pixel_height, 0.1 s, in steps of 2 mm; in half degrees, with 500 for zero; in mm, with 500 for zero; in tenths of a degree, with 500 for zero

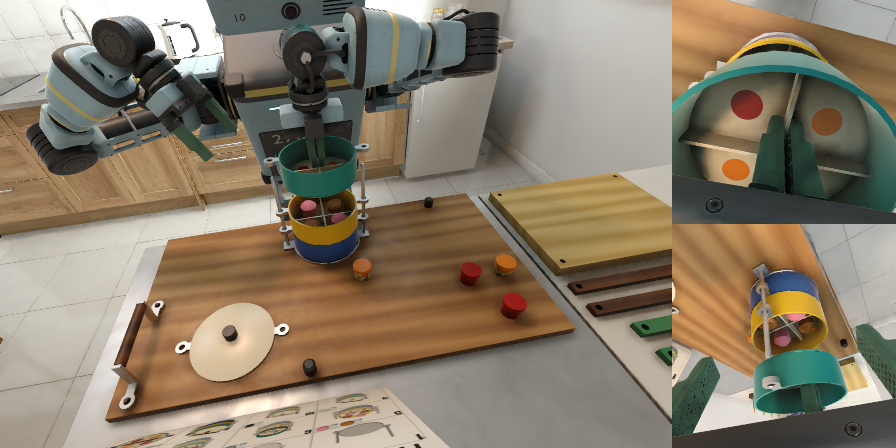R -254 271 587, 52 85 -7, 14 0 99, 110. L -61 332 570, 0 100 0, 99 0 16, 2. Base. Camera 1410, -5 66 75, 100 7 0

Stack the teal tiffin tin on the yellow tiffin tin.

R218138569 L318171529500500500498
